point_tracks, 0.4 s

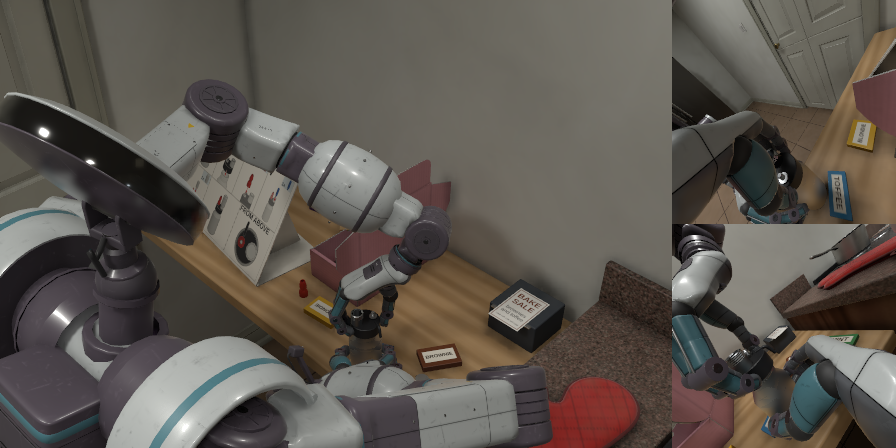R 61 264 1684, 12 -26 96, 99 5 -11, 60, tips 21 17 153, 30 97 155, 6 97 155. L 58 193 1645, 3 79 61, 98 -13 12, 50, tips 20 -22 153, 34 -92 154, 9 -93 155. Base. Camera 1299, -3 -80 -60
0: (359.5, 377.7, 1.569)
1: (345.3, 350.9, 1.689)
2: (384.1, 353.4, 1.680)
3: (0.021, 0.017, 0.153)
4: (0.030, 0.097, 0.155)
5: (0.006, 0.097, 0.155)
10: (363.6, 274.8, 1.572)
11: (381.3, 317.4, 1.650)
12: (346.9, 322.5, 1.641)
13: (0.020, -0.022, 0.153)
14: (0.034, -0.092, 0.154)
15: (0.009, -0.093, 0.155)
base: (0.000, 0.000, 0.000)

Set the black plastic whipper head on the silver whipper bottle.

0: (359.3, 377.8, 1.569)
1: (348.5, 351.2, 1.688)
2: (380.1, 353.1, 1.681)
3: (0.022, 0.051, 0.146)
4: (0.030, 0.074, 0.151)
5: (0.006, 0.084, 0.151)
10: (364.2, 275.9, 1.572)
11: (382.8, 318.5, 1.649)
12: (347.2, 323.6, 1.642)
13: (0.020, -0.021, 0.153)
14: (0.034, -0.093, 0.155)
15: (0.009, -0.094, 0.155)
